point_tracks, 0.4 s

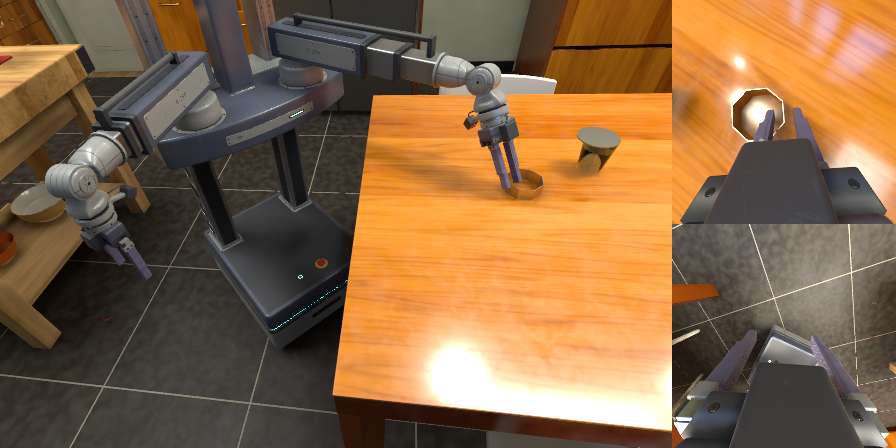R -451 94 857, 8 71 70, -86 -31 41, 80. L 409 -102 906, 36 90 24, -84 43 -34, 27. Camera 1416, -7 -71 -70
0: (104.2, 227.4, 0.773)
1: (146.1, 273.6, 0.837)
2: (116.9, 257.5, 0.878)
10: (496.7, 130.2, 0.877)
11: (503.3, 183.4, 0.898)
12: (516.9, 175.6, 0.914)

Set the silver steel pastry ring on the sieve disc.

0: (104.3, 227.5, 0.773)
1: (146.1, 273.6, 0.837)
2: (116.9, 257.6, 0.878)
10: (505.6, 138.9, 0.866)
11: (505.4, 191.9, 0.903)
12: (518.9, 184.1, 0.919)
